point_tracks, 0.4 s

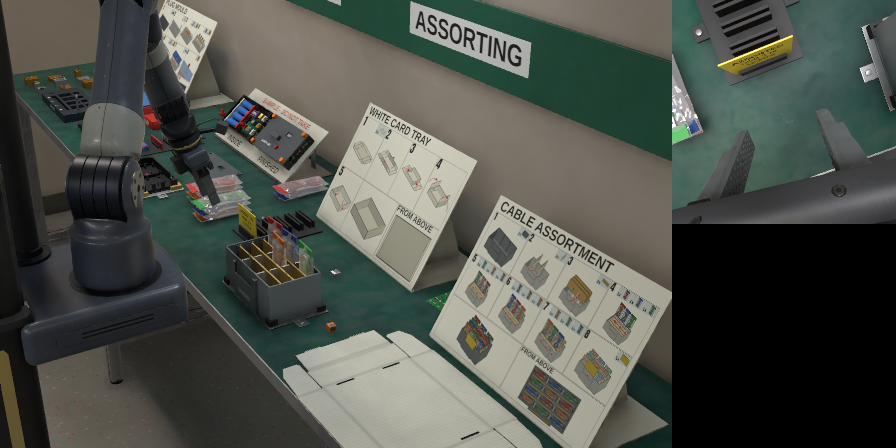R -279 -66 2110, 31 82 48, 43 33 -84, 58. Base. Camera 1000, 0 -90 -44
0: (187.6, 146.3, 2.053)
1: (202.7, 188.0, 2.143)
2: (214.0, 198.7, 2.077)
base: (0.000, 0.000, 0.000)

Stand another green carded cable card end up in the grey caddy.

0: (155.4, 158.5, 2.115)
1: (183.2, 187.7, 2.216)
2: (194.4, 199.5, 2.152)
